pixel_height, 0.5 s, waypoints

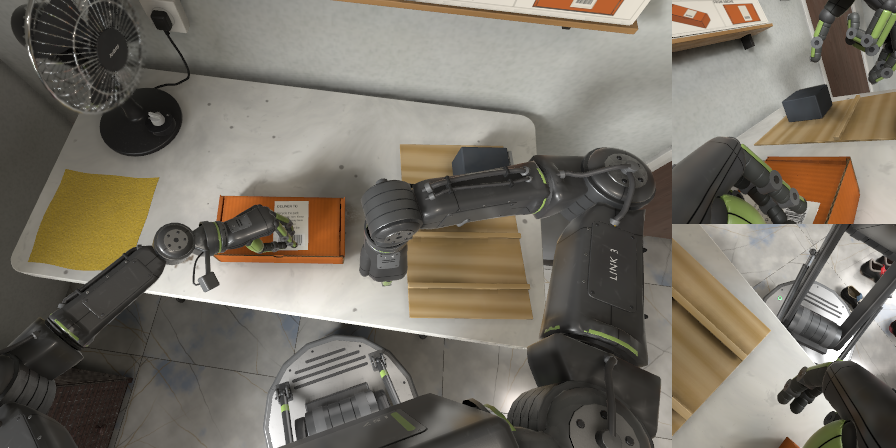R 99 636 198, -1 82 57, 11 56 -82, 72, tips 15 3 124, 24 90 125, 6 90 126, -10 41 65, -22 39 60. L -95 724 229, 53 85 -4, -70 41 -59, 2, tips 13 -37 119, 27 -53 127, 3 -53 127, -10 -41 61, -22 -40 55. Base. Camera 809, 1 94 35, 100 -1 0

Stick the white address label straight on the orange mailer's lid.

R385243174500500500501t500500501i500500500m500500500r500500500l500500500 L256255130499500500574t500536503i499458501m502462499r500501505l500500503 B500500500
